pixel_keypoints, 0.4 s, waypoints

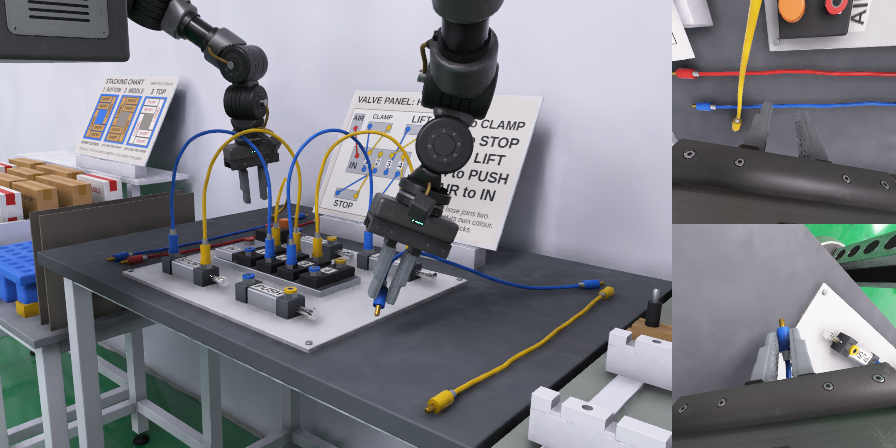R 64 90 845, -36 92 18, -93 -33 -16, 15. L -179 -63 1403, 5 93 36, -85 23 -47, 30. Camera 345, 1 -97 -23

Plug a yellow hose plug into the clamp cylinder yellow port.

R548453545520554585508552582 L434389543420454566440451561
